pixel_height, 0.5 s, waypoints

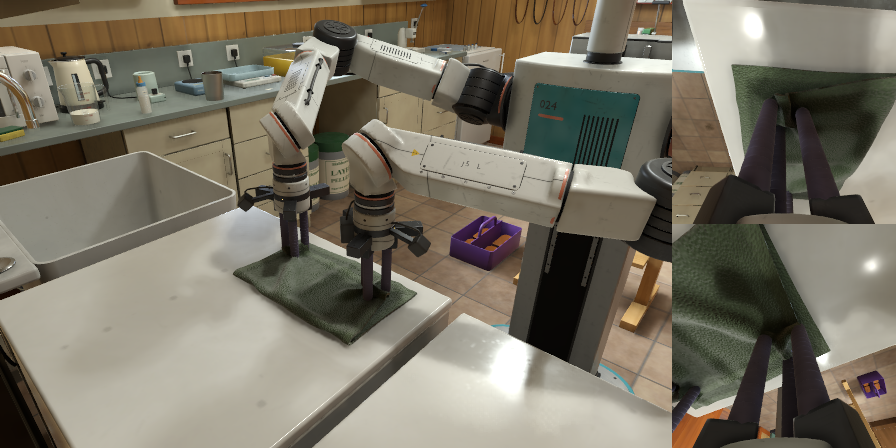R -92 468 795, 0 100 -1, -88 0 47, 28. L 55 468 657, 0 100 0, -47 0 -88, 28. Camera 488, -1 46 89, 100 2 0

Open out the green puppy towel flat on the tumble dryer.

R296242019500500499532 L386286020500500500532
